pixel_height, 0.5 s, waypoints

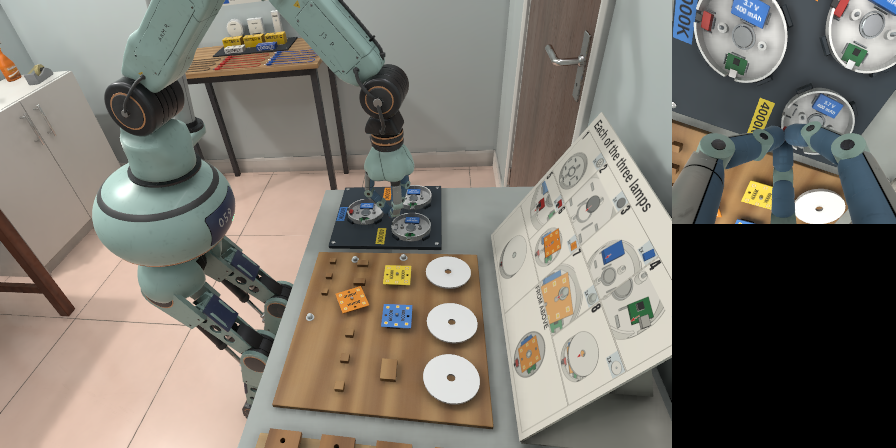R 37 549 736, -2 100 0, 95 2 -31, 2, tips 0 -8 145, 9 4 145, -9 4 146. Base. Camera 617, -9 61 79, 99 14 0

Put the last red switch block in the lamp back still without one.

R394216043500491499498t500508495i486493491m515493491 B500500500
